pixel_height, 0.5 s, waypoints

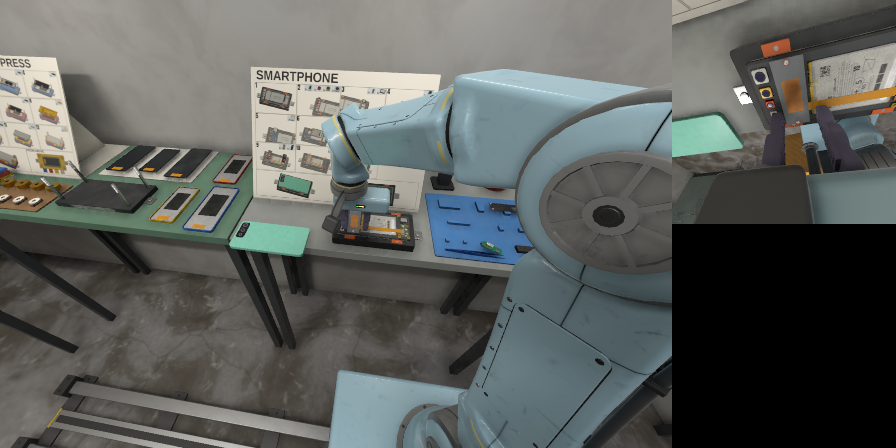R 25 385 376, 0 100 0, 99 0 -14, 33. Base. Head 8 46. Camera 427, 0 72 70, 100 0 0

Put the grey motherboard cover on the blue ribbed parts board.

R346223038500500499488 B500499500
